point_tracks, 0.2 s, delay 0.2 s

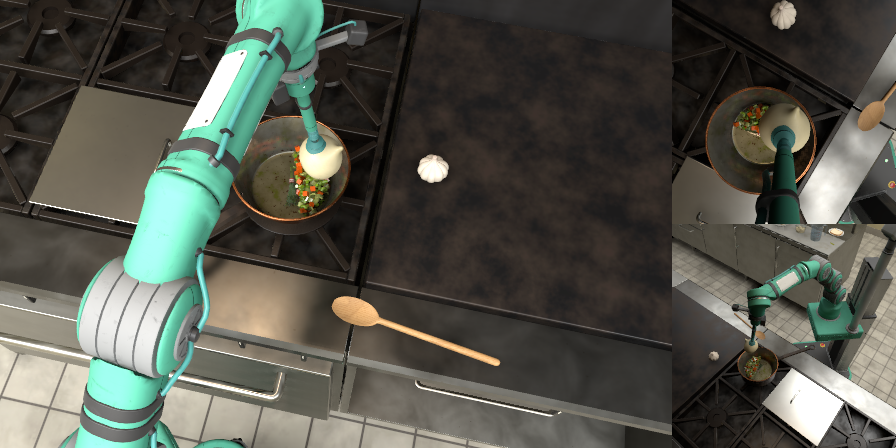R -31 -124 1090, 12 41 90, 46 79 -42, 0. Camera 1134, 2 -42 -91
0: (303.6, 101.5, 0.982)
1: (312.8, 140.1, 1.094)
2: (318.4, 149.4, 1.086)

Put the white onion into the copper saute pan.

0: (260.9, 97.3, 1.012)
1: (264.5, 136.0, 1.124)
2: (269.5, 145.5, 1.117)
